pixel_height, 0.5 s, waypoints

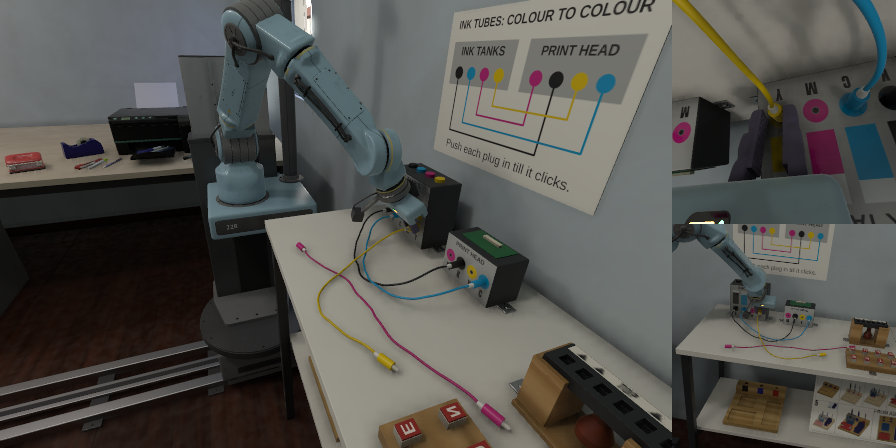R 168 332 657, 46 87 17, -34 0 94, 18. Camera 388, 1 46 89, 100 -2 0

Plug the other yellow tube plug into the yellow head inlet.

R399222082501522500505
